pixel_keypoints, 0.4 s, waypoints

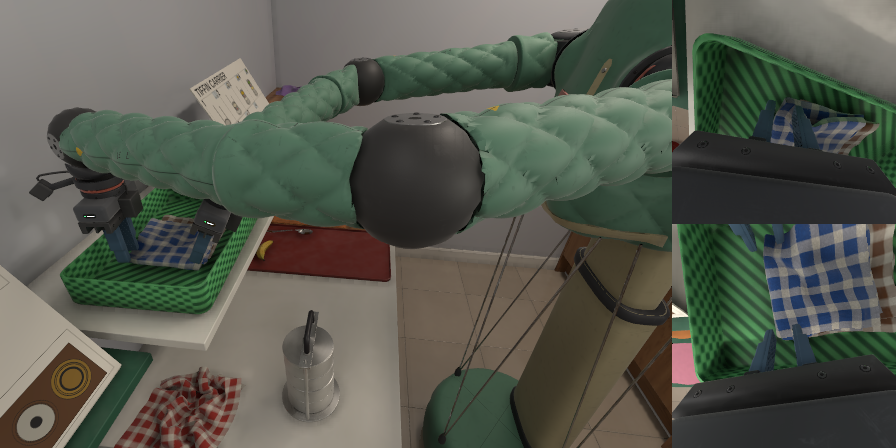R -250 48 659, -47 75 46, -5 -54 84, 24. L -377 46 652, -2 84 55, -4 -55 84, 25. Base. Camera 827, 2 -84 -54

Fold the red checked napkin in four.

R389370440362469440370449450 L251361397284456415270479401 B500500500
